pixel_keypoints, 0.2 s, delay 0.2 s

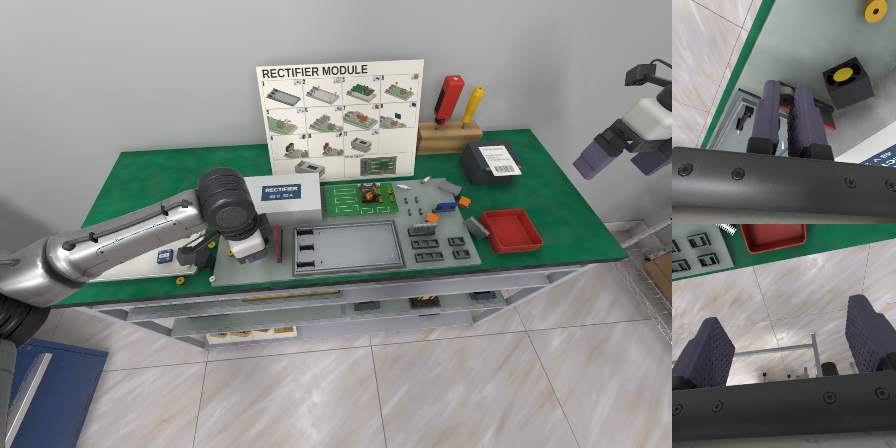R 463 -98 429, 0 55 84, 100 -7 5, 94. L -170 57 546, -1 55 84, -42 -76 50, 11. Camera 587, 0 -55 -84

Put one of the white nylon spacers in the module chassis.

R858305500745413500810407500 L465490538469531526473542537
